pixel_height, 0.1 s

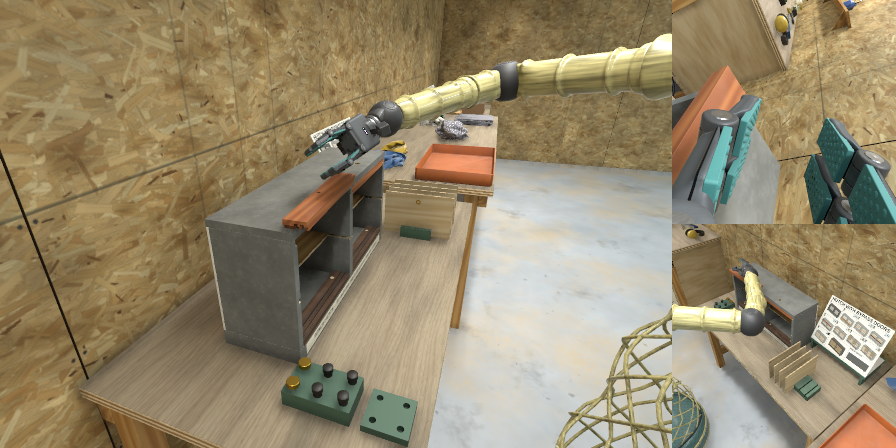R -27 204 772, -62 21 -75, -56 -79 24, 46. Base. Camera 632, -1 42 91, 100 1 0

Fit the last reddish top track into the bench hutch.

R329160424495504510500 B500500500
